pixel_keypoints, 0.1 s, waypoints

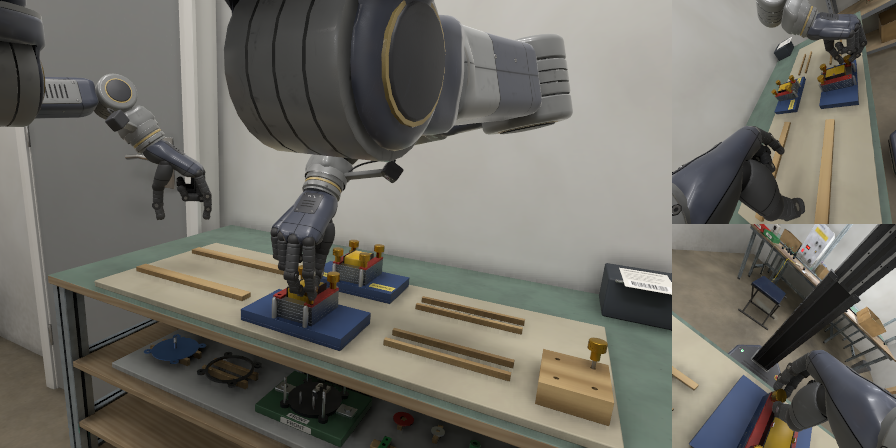R -38 92 643, -4 97 23, -42 19 -89, 10, tips 14 33 124, 25 59 126, 6 58 124, -10 41 63, -21 39 56. L -291 -22 839, -4 97 22, -98 1 -21, 46, tips 15 -5 125, 15 -88 126, 7 -43 74, -10 -40 66, -22 -39 60. Base. Camera 329, 4 -97 -23

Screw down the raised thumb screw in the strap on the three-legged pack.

R476473498477589490468594507t504524491i497487496m500491496r500500496l501501498 L346387500331482500364482500t500500500i500500500m500500499r500500499l500500500 B500500500
